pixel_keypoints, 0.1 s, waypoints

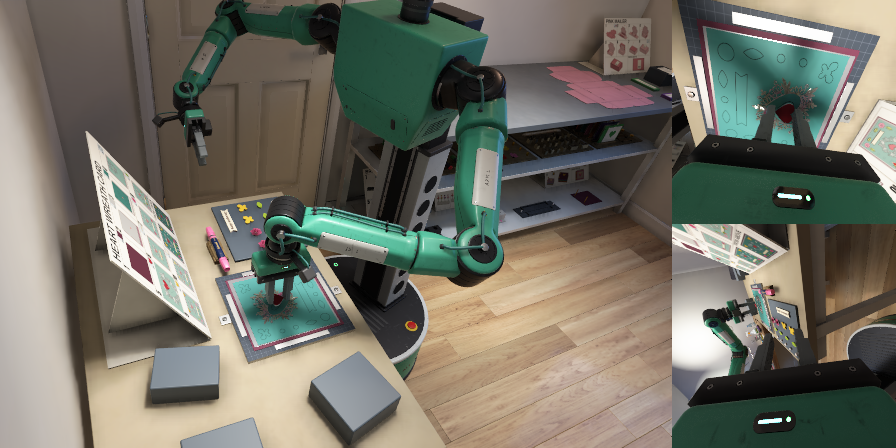R -366 -183 1318, 32 89 -33, -30 43 85, 31. L -124 153 1032, -14 78 62, -90 17 -41, 26. Base. Camera 1666, 14 -78 -62

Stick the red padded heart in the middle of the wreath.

R357346500367392500366407500 L443548509430611510448605508 B500500500
